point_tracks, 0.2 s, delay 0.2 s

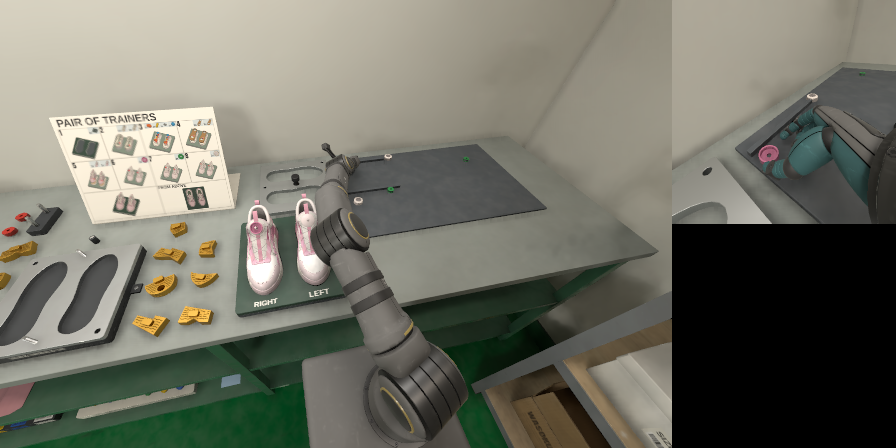R 29 -215 914, -36 -4 93, 87 -36 33, 25, tips 13 14 105, 13 65 106, 6 37 62. Base. Head -12 48. Camera 1390, 0 -67 -74
0: (357.4, 157.7, 0.802)
1: (337.4, 166.3, 0.906)
2: (348.0, 162.8, 0.921)
3: (0.013, 0.014, 0.105)
4: (0.013, 0.065, 0.106)
5: (0.006, 0.037, 0.062)
base: (0.000, 0.000, 0.000)
head: (-0.209, 0.839)

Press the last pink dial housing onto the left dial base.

0: (354.9, 159.9, 0.824)
1: (335.6, 168.1, 0.928)
2: (345.9, 164.6, 0.942)
4: (0.013, 0.065, 0.105)
